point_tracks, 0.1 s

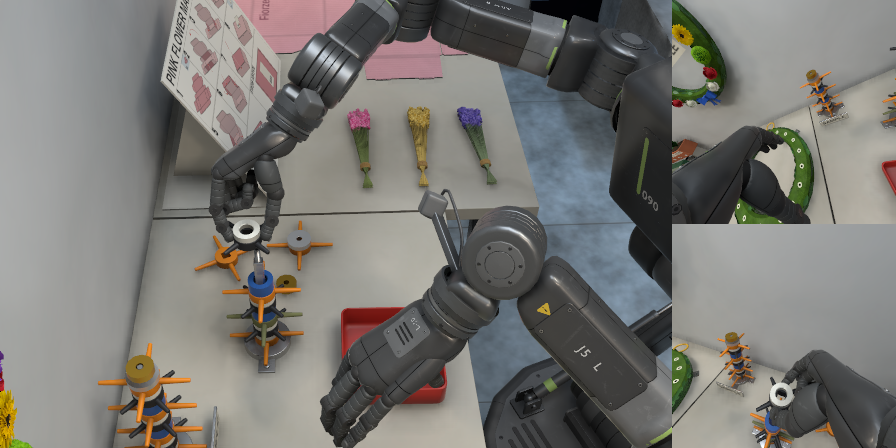R -112 9 1033, 3 96 27, -100 3 -1, 17, tips 15 24 124, 15 69 125, 7 44 66, -10 40 59, -22 41 53. L 50 179 849, 1 70 72, 93 -28 25, 96, tips 15 12 123, 21 -106 124, 4 -106 125, -13 -107 122, -28 -104 102. Camera 973, -1 -70 -72
0: (240.4, 135.7, 1.000)
1: (260.6, 229.7, 1.033)
2: (231.0, 230.6, 1.032)
3: (0.015, 0.024, 0.124)
4: (0.015, 0.069, 0.125)
5: (0.007, 0.044, 0.066)
6: (-0.010, 0.040, 0.059)
7: (-0.022, 0.041, 0.053)
10: (386.8, 325.7, 0.762)
11: (433.4, 377.7, 0.863)
12: (331.1, 414.8, 0.834)
13: (0.015, 0.012, 0.123)
14: (0.021, -0.106, 0.124)
15: (0.004, -0.106, 0.125)
16: (-0.013, -0.107, 0.122)
17: (-0.028, -0.104, 0.102)

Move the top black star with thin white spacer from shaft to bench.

0: (211.6, 135.8, 1.019)
1: (226.3, 228.4, 1.051)
2: (208.8, 228.8, 1.051)
3: (0.015, 0.036, 0.121)
4: (0.016, 0.057, 0.122)
5: (0.007, 0.044, 0.065)
6: (-0.010, 0.041, 0.057)
7: (-0.021, 0.041, 0.052)
10: (386.3, 325.4, 0.763)
11: (433.2, 377.5, 0.863)
12: (330.8, 414.5, 0.834)
